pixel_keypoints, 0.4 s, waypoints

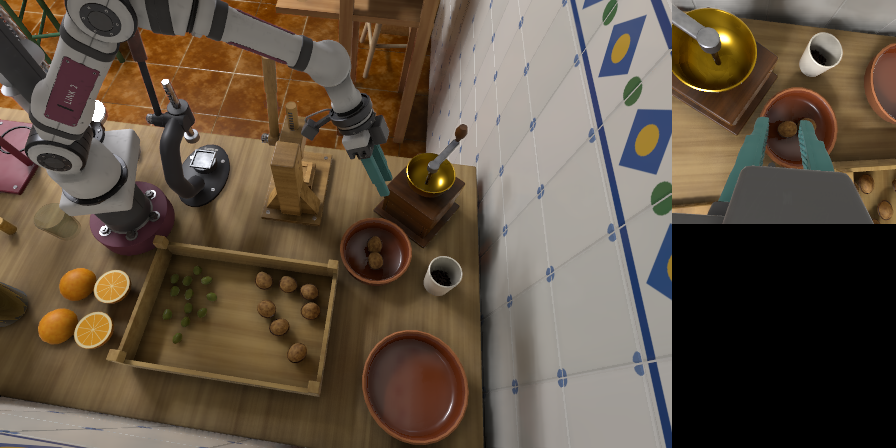R 91 -78 717, 41 63 66, -23 77 -59, 28. Camera 805, 1 -46 -89

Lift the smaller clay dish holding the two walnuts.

R529403641556455613551480618
